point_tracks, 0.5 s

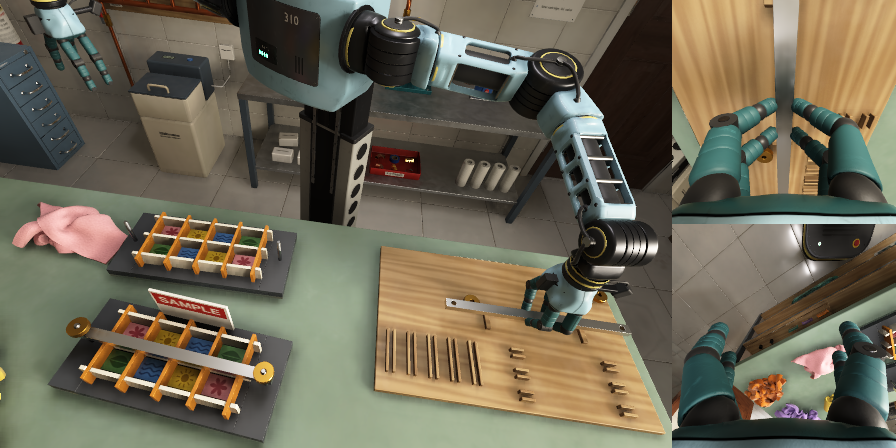R -567 -342 782, -7 66 75, 80 49 -35, 112, tips 19 -66 131, 19 66 131, -19 66 131, -19 -66 131. L 383 173 660, -6 66 75, -13 74 -66, 11, tips 19 14 130, 19 -13 131, -19 -14 131, -19 14 130. Base. Camera 1500, 7 -66 -75
0: (53.3, 10.9, 0.692)
1: (66.4, 60.8, 0.805)
2: (98.3, 80.7, 0.759)
3: (0.019, -0.066, 0.131)
4: (0.019, 0.066, 0.131)
5: (-0.019, 0.066, 0.131)
6: (-0.019, -0.066, 0.131)
10: (574.3, 280.2, 0.570)
11: (539.9, 321.9, 0.650)
12: (535.7, 306.9, 0.670)
13: (0.019, 0.014, 0.130)
14: (0.019, -0.013, 0.131)
15: (-0.019, -0.014, 0.131)
16: (-0.019, 0.014, 0.130)
base: (0.000, 0.000, 0.000)

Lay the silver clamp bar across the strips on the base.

0: (53.2, 10.9, 0.693)
1: (66.3, 60.8, 0.806)
2: (98.2, 80.6, 0.759)
10: (484.0, 245.0, 0.558)
11: (459.4, 289.1, 0.642)
12: (458.3, 279.8, 0.655)
13: (0.019, -0.010, 0.118)
14: (0.019, 0.023, 0.107)
15: (-0.019, 0.020, 0.108)
16: (-0.019, -0.021, 0.108)
